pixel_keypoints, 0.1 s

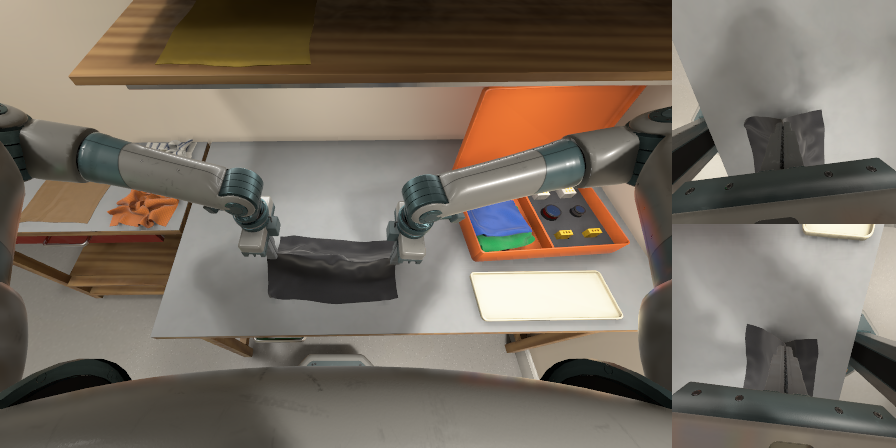R 153 89 716, -2 51 86, -4 86 -51, 2. L -166 76 724, 2 51 86, 5 -86 51, 2. Base. Head 0 58. Camera 1537, 0 -53 -85

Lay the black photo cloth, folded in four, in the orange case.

R568514447557543454557552459 L417497459431529463430537469 B500500500 E499500
